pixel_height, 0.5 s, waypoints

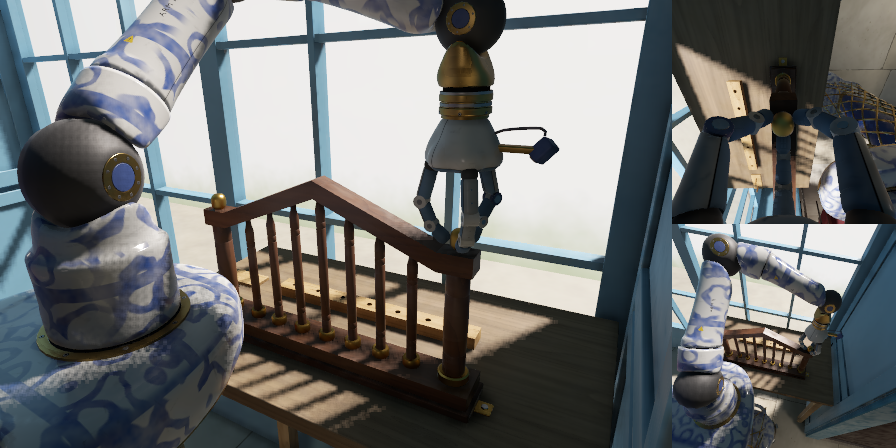R 146 218 540, 0 100 0, -89 0 -46, 26, tips 0 -23 146, 19 10 145, -17 9 145. Base. Camera 473, -1 34 94, 100 4 0

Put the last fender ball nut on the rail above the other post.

R457235255500369500502t500500500i501501500m498502500 B500500500
